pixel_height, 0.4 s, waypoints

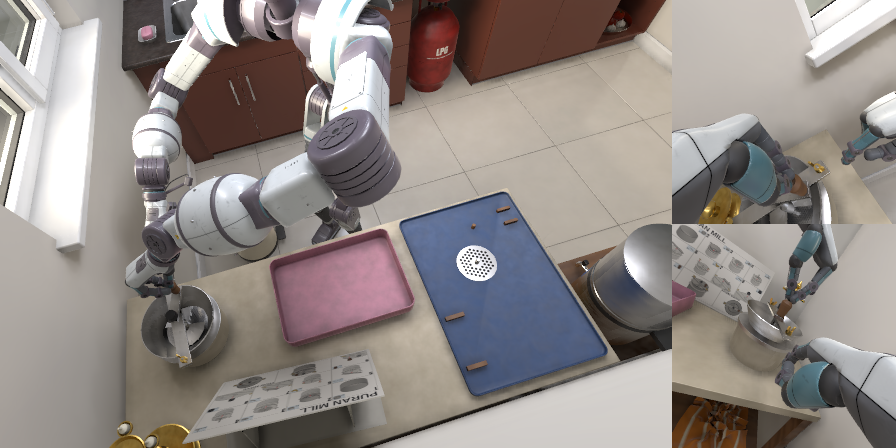R -604 1011 523, -1 97 -26, -5 -26 -96, 0, tips 45 96 117, 40 136 149, 8 50 80. L -523 876 356, 0 100 -1, 93 0 36, 0, tips 21 -52 152, 31 -63 154, 6 -60 153. Base. Camera 1113, -8 86 50, 100 9 0

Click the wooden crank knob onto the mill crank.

R173250102500500500500t500500500m500500500 L167285225500500502500t501497500i499504499m500499501 B500500500
